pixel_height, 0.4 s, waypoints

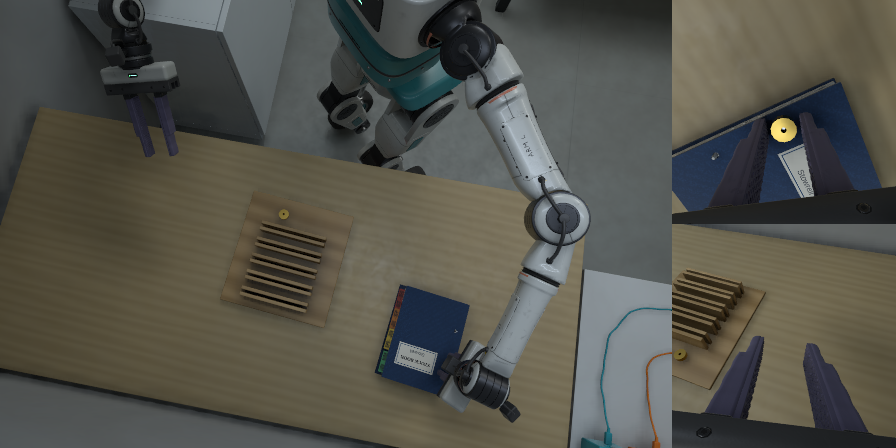R -360 880 324, 8 64 -77, -99 13 0, 41. L 252 1059 -124, 0 100 0, -56 0 -83, 33. Base. Camera 1106, 0 98 19, 100 0 0

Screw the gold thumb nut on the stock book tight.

L448365047500417500500 B500500500
